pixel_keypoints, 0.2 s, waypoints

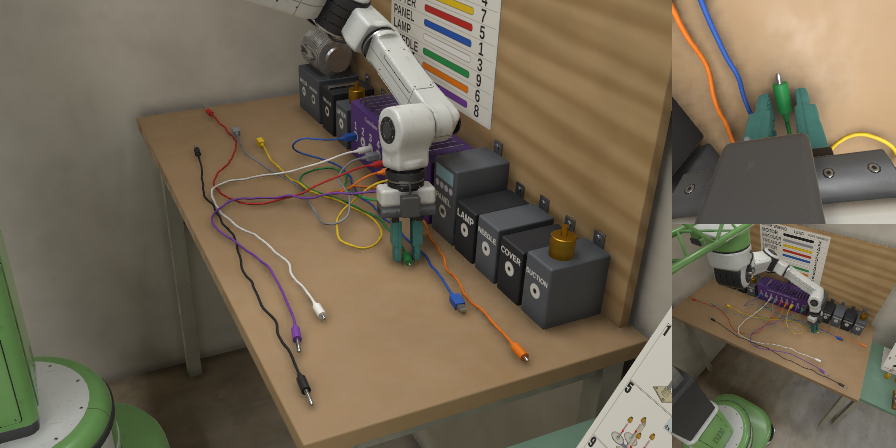R 124 50 1366, 4 95 31, -99 7 -11, 24. Base. Camera 1553, -2 -88 -48

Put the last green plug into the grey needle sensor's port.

R568443500575540499563541501 B500500500
